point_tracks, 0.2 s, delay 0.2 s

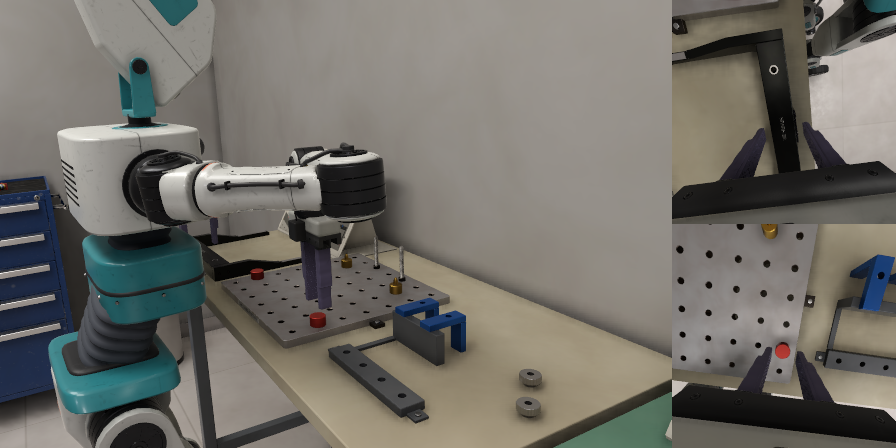R -34 141 1096, 5 97 25, 48 19 -86, 44. L -373 49 1571, 5 97 24, -86 16 -48, 69. Base. Camera 1337, -5 -97 -24
0: (313.4, 236.5, 1.066)
1: (310.0, 291.5, 1.123)
2: (325.0, 301.7, 1.068)
10: (194.9, 198.0, 1.542)
11: (183.8, 243.5, 1.550)
12: (215.1, 237.7, 1.592)
base: (0.000, 0.000, 0.000)

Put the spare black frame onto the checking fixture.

0: (353.0, 219.9, 1.041)
1: (347.3, 277.1, 1.098)
2: (364.6, 286.7, 1.043)
10: (194.8, 198.2, 1.542)
11: (183.8, 243.7, 1.550)
12: (215.1, 237.9, 1.592)
